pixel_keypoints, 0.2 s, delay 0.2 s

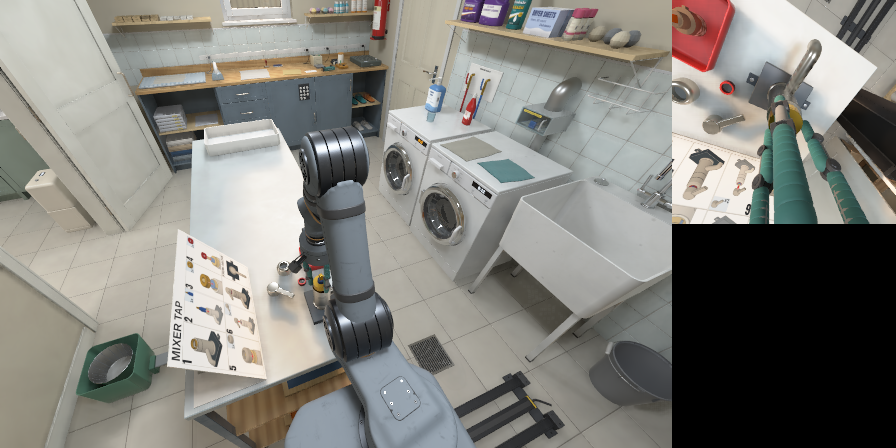R -46 178 823, 0 72 69, 100 -2 2, 48. Base. Camera 1696, 0 -73 -69

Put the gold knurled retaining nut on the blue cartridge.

R484547501478576520491592482 B500500500
